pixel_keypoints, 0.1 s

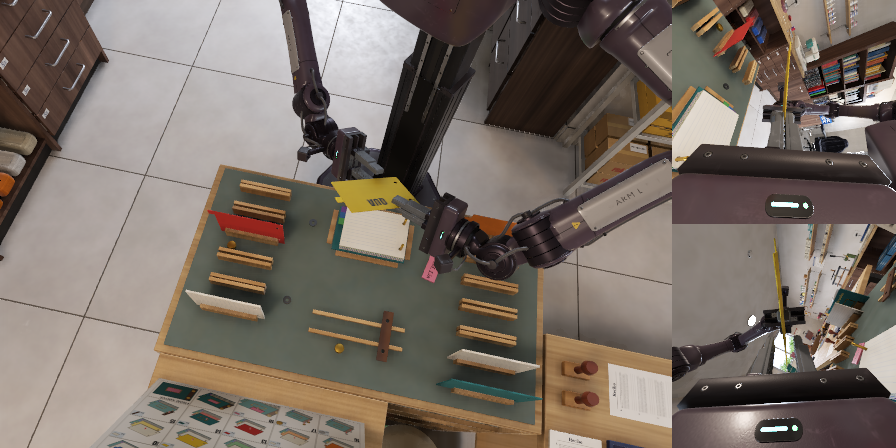R 80 -97 943, 55 56 -62, -15 80 59, 26. L 120 -39 875, -78 -46 43, 15 -80 -58, 1. Base. Camera 988, 6 -40 -91

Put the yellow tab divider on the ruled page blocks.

R507391495543417494537445494 L617512500563464502560473498 B500500500
